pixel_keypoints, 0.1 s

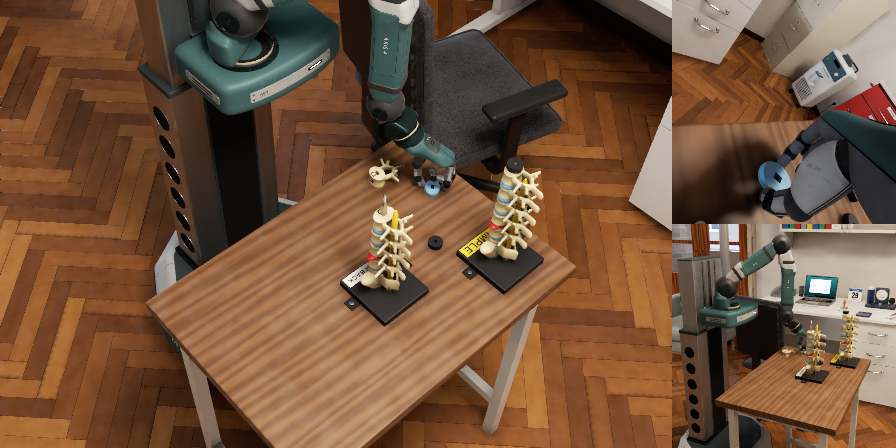R 206 -84 1873, -3 70 71, 97 18 -14, 17, tips 16 25 123, 16 70 125, 7 43 72. Base. Camera 2183, 0 -63 -78

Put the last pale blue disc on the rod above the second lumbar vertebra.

R600377498584436500604443499t499490501i499509501m500500503 B500500500
